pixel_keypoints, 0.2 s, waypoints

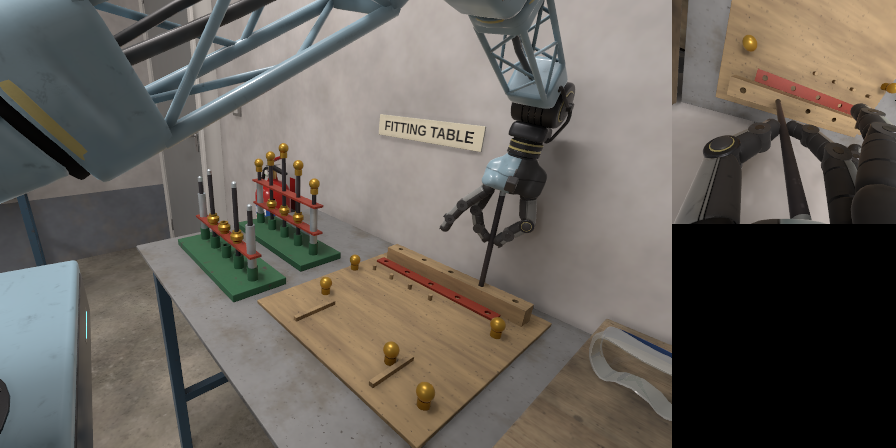R 341 23 783, -15 90 42, -83 -34 43, 5, tips 0 -16 175, 30 96 175, 0 12 177, -30 106 172. Camera 466, 4 -93 -36

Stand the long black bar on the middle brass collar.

R673408483657490486649487482t500526487i500500500m500462477r500502499
